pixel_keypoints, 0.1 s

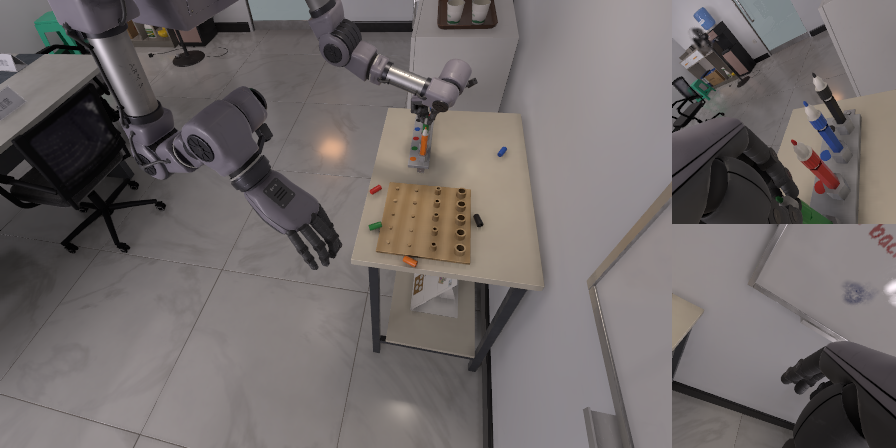R -54 20 630, 10 63 77, 87 33 -38, 96, tips 15 -12 123, 26 105 124, 5 106 125, -16 106 122, -40 102 103. L 298 -340 1169, 10 63 77, 46 66 -60, 6, tips 15 -37 125, 21 -58 126, 5 -58 126, -11 -40 66, -27 -37 59. Base. Camera 849, -10 -63 -77

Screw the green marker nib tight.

R456443500 L594293500590346503589341498t502484494i499507497m500506497r500500497l500500498 B500500500
